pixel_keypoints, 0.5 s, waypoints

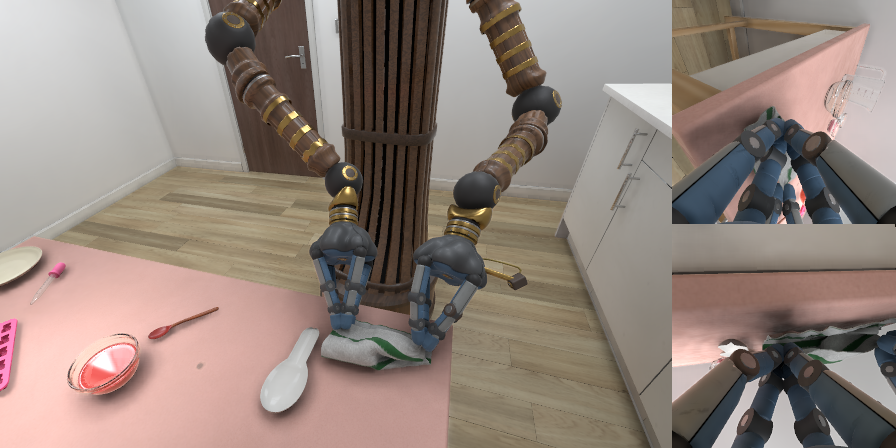R 13 171 585, -1 93 -36, 51 -31 -80, 0, tips 0 -10 182, 10 -1 184, -2 10 183, -11 0 184. L 152 188 540, -41 88 -24, 46 -3 -89, 0, tips 0 10 183, 11 1 184, 0 -7 182, -11 1 181. Camera 1309, -7 -82 -56

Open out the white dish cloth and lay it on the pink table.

R505540480503636475507635482t500519489i471501485m501472485r530500484 L612565478593665477584660478t500479488i473499484m500525486r524499484
